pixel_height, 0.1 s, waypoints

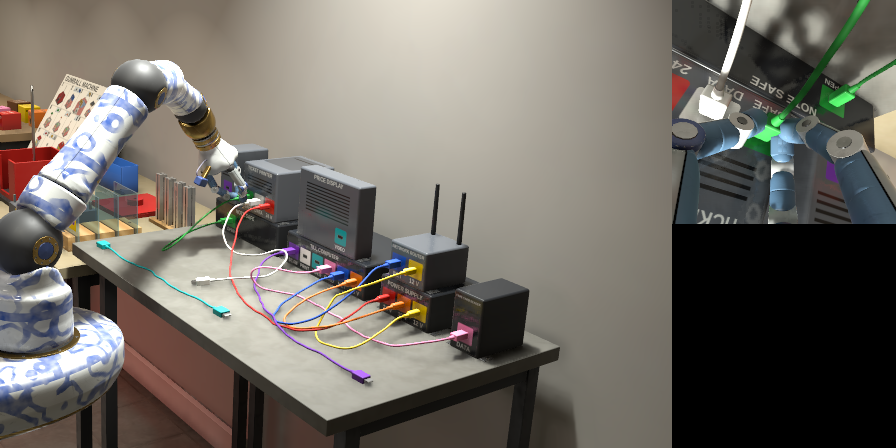R -194 536 2029, 39 84 37, -65 -4 76, 5, tips 0 -23 145, 4 2 145, -5 2 147. Base. Camera 653, 2 28 96, 100 -6 0

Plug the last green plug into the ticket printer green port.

R239193116499500501544t500536475i459477449m543477445 B500500500
